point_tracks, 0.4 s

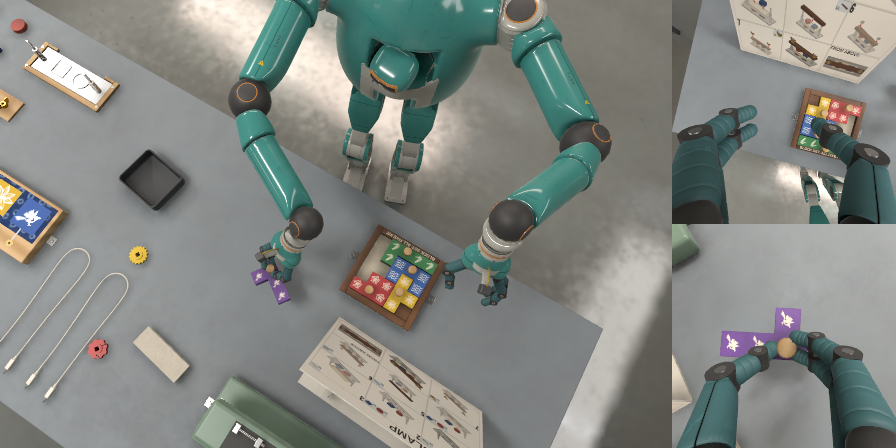R -159 111 1201, -41 48 77, -50 -83 25, 11, tips 0 -13 145, 12 14 146, -12 15 146. L 276 137 1007, -9 61 79, -94 -31 13, 59, tips 0 39 145, 12 -38 146, -12 -38 146. Base. Camera 1283, 0 -27 -96
0: (287.1, 246.6, 1.108)
1: (273.9, 273.4, 1.197)
2: (268.0, 262.7, 1.205)
3: (0.000, -0.013, 0.145)
4: (0.012, 0.014, 0.146)
5: (-0.012, 0.015, 0.146)
10: (487.3, 256.9, 0.913)
11: (449.3, 282.8, 1.012)
12: (486.7, 295.3, 1.002)
13: (0.000, 0.039, 0.145)
14: (0.012, -0.038, 0.146)
15: (-0.012, -0.038, 0.146)
base: (0.000, 0.000, 0.000)

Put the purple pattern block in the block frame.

0: (290.5, 236.4, 1.080)
1: (280.4, 267.2, 1.168)
2: (274.4, 261.5, 1.172)
3: (0.000, 0.015, 0.128)
4: (0.012, -0.009, 0.135)
5: (-0.012, -0.007, 0.136)
10: (486.9, 256.9, 0.913)
11: (448.9, 282.7, 1.013)
12: (486.5, 295.3, 1.002)
15: (-0.012, -0.038, 0.147)
